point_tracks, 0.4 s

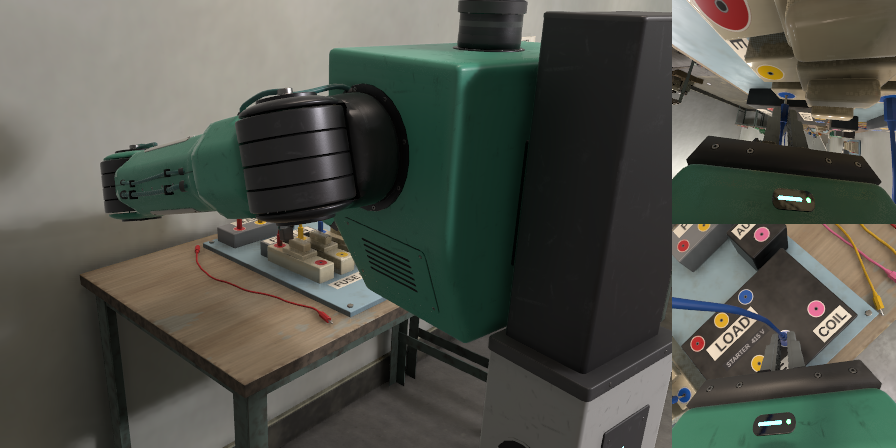R 241 -20 1466, -12 59 80, 98 -4 18, 10. L 47 16 1368, 71 50 50, -38 -32 87, 11. Base. Camera 558, 2 -94 -34
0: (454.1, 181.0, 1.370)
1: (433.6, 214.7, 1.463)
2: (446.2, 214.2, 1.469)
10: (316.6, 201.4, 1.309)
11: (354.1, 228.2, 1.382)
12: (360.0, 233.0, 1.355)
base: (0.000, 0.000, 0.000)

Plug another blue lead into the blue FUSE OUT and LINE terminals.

0: (453.8, 187.5, 1.375)
1: (435.5, 220.5, 1.469)
2: (443.8, 220.2, 1.473)
10: (316.5, 207.9, 1.314)
11: (354.9, 235.1, 1.382)
12: (358.7, 238.3, 1.365)
